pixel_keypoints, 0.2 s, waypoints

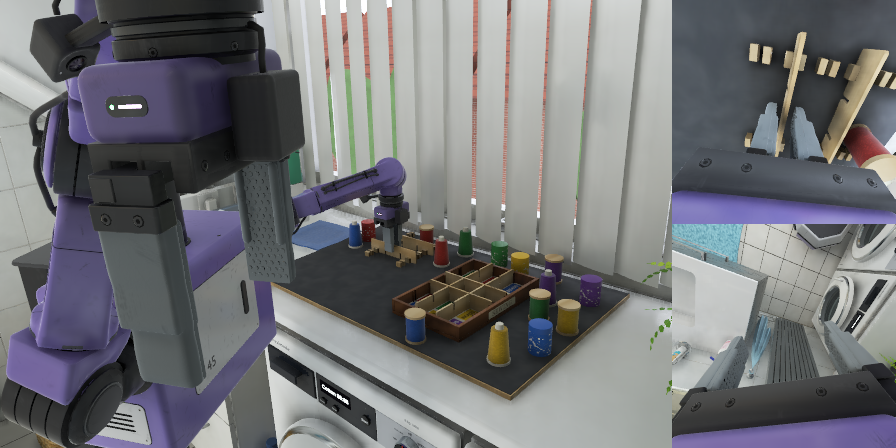R -56 40 285, 7 94 33, 32 -34 89, 94. L 161 61 1535, 7 94 33, 74 -27 61, 20. Base. Camera 622, -7 -94 -33

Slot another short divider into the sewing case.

R356260499 L554472500560529500551535500 B500500500
